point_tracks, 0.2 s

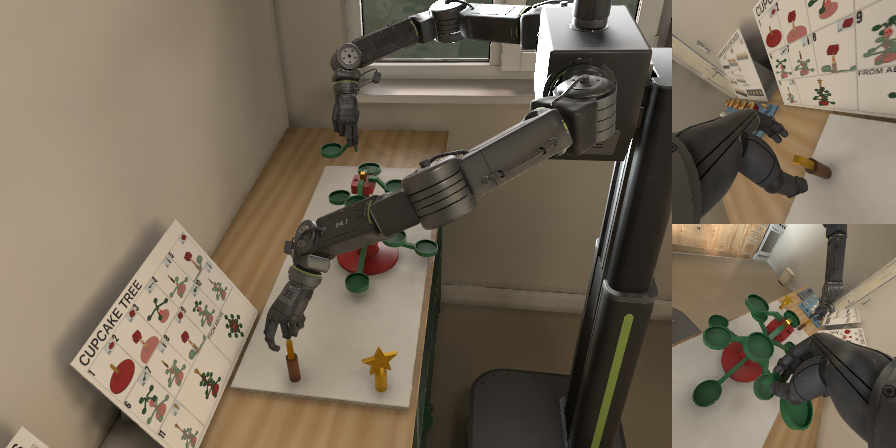R 42 -210 1547, 6 81 59, -6 59 -80, 7, tips 13 29 104, 20 48 105, 6 49 105, -8 34 48, -18 35 43. L -95 216 1195, 8 82 56, 67 -46 58, 58, tips 13 -4 104, 20 -75 106, 5 -75 105, -8 -33 56, -18 -33 50. Base. Camera 991, -8 -82 -57
0: (349.3, 96.0, 1.476)
1: (351.8, 137.4, 1.558)
2: (351.4, 142.6, 1.536)
3: (0.013, 0.029, 0.104)
4: (0.020, 0.048, 0.105)
5: (0.006, 0.049, 0.105)
6: (-0.008, 0.034, 0.048)
7: (-0.018, 0.035, 0.043)
10: (278.5, 286.4, 1.128)
11: (300.7, 322.0, 1.218)
12: (271.8, 344.7, 1.173)
13: (0.013, -0.004, 0.104)
14: (0.020, -0.075, 0.106)
15: (0.005, -0.075, 0.105)
16: (-0.008, -0.033, 0.056)
17: (-0.018, -0.033, 0.050)
base: (0.000, 0.000, 0.000)

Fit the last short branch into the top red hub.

0: (347.3, 102.4, 1.402)
1: (349.8, 146.3, 1.480)
2: (348.6, 150.4, 1.465)
3: (0.015, 0.042, 0.100)
4: (0.019, 0.042, 0.103)
5: (0.005, 0.042, 0.102)
7: (-0.018, 0.034, 0.044)
10: (278.6, 286.3, 1.127)
11: (300.7, 322.0, 1.218)
12: (271.9, 344.5, 1.173)
15: (0.005, -0.074, 0.105)
